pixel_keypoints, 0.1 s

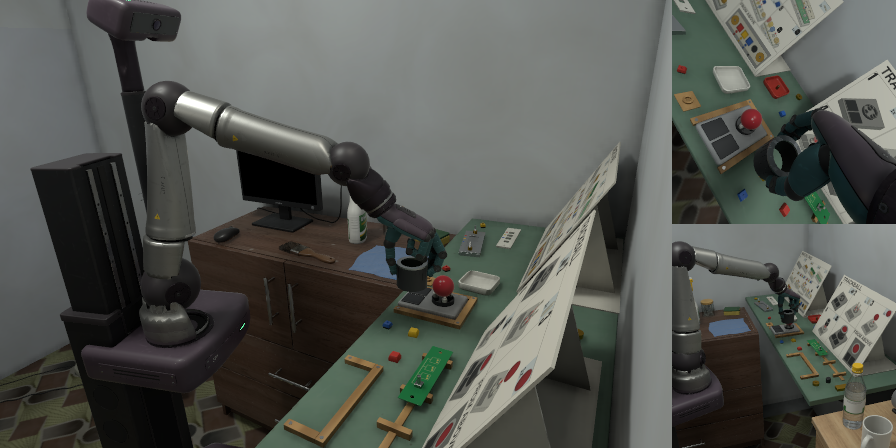R 145 83 850, 5 94 33, 100 -2 -9, 50, tips 15 13 124, 25 77 126, 6 78 125, -10 43 56, -22 42 51. Base. Camera 501, -6 -94 -34

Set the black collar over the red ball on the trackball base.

R583469512571562499596553526t502527495i498486498m500486497r500500500l501499501 B500500500
